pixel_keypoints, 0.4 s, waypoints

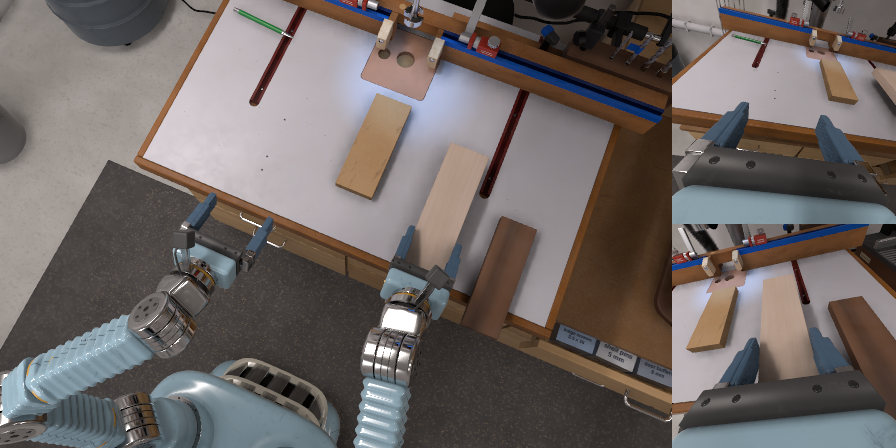R 157 35 916, 36 -66 66, 92 38 -12, 69. L -161 -15 925, 38 -71 60, 91 39 -12, 94. Camera 1952, -2 -25 -97

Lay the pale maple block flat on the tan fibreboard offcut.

R524507526529423521566445524 L365567500
